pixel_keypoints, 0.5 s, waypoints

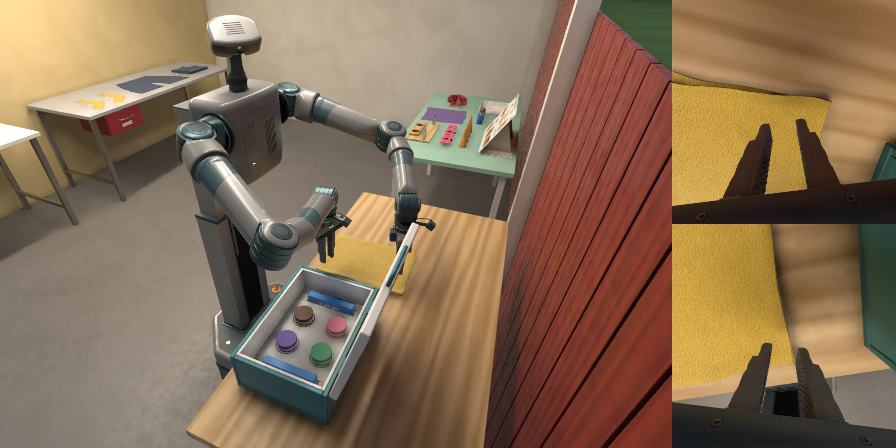R -34 119 1365, 0 79 61, -68 45 -58, 30. L 223 154 1326, -1 83 56, -8 55 -83, 30. Base. Camera 974, -1 -82 -58

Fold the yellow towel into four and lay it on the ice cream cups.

R504511479513545478496550492 L567486564567532559558521554
